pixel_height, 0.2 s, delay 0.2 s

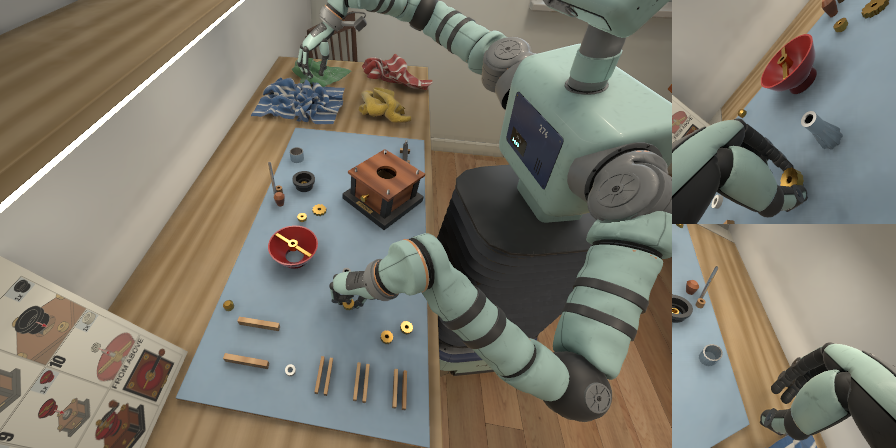R -54 391 874, 0 100 0, -94 1 -35, 17, tips 12 24 105, 18 54 105, 3 54 105. L 25 563 293, 0 100 0, 98 0 -20, 8, tips 12 -25 104, 13 -54 105, 5 -36 57. Camera 594, 0 76 66, 100 0 0

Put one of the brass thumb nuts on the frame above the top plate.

R314072203500500500501t500500500i500500500m500500500 L354266085500500500492t501495499i501504499m500499498
